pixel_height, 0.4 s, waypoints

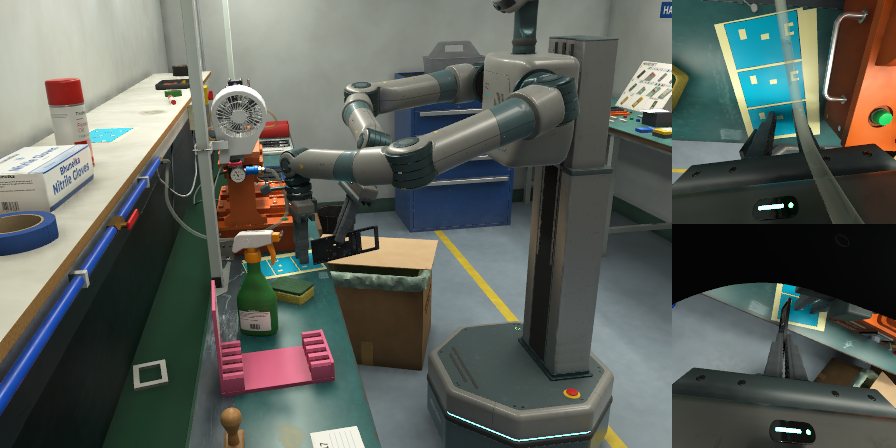R -10 555 1480, -37 93 3, -35 -17 92, 5. L -112 619 1503, 0 100 0, -32 0 95, 31. Base. Camera 632, -1 33 94, 100 3 0

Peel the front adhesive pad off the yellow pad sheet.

R338236075501500500495 L301258005501500500501 B500500500
